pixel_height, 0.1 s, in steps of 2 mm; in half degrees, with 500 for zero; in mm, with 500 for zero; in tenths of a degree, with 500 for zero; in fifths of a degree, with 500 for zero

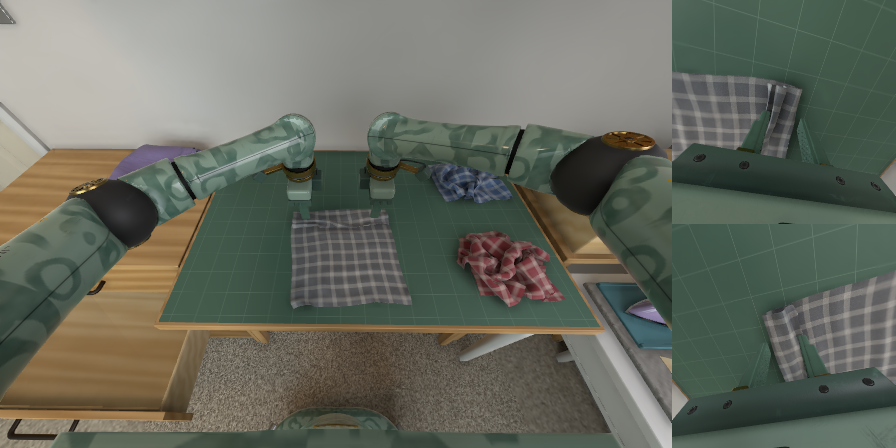R 97 464 427, 0 100 9, 0 9 -100, 40. L -75 466 425, 0 100 9, 1 -9 100, 40. Base. Head 0 52. Camera 1323, 0 78 62, 100 0 0

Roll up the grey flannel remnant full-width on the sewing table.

R373204429499500500497 L305205428499500500500 B500500500 E500500
